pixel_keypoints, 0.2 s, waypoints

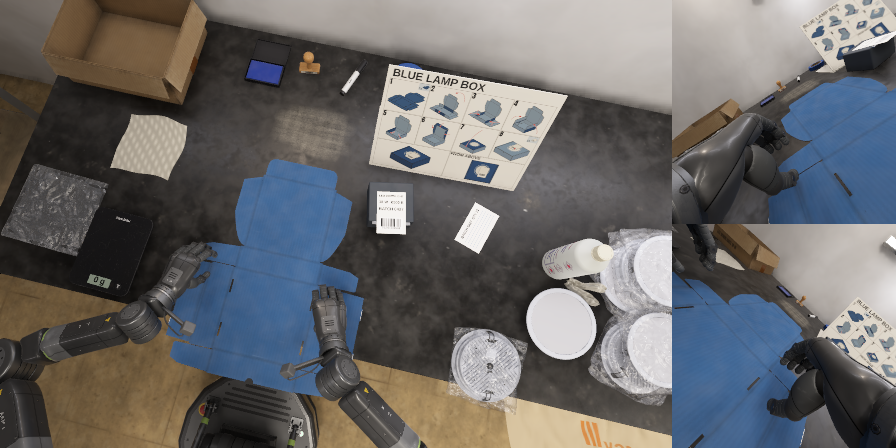R -39 211 1018, -8 0 100, -11 -99 -1, 56, tips 15 12 125, 21 82 126, 4 82 126, -12 82 122, -28 85 109. L -326 104 1040, 27 -7 96, -30 94 15, 40, tips 15 -19 124, 21 -74 125, 4 -74 125, -12 -75 122, -28 -77 109. Base. Camera 1113, 0 -23 -97

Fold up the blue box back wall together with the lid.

R493650494490667492486607497t500488500i500512500m500511500r500513500l500507499 L333550509366564503373528503t500500500i500500500m500500500r500500500l500500500 B500500500
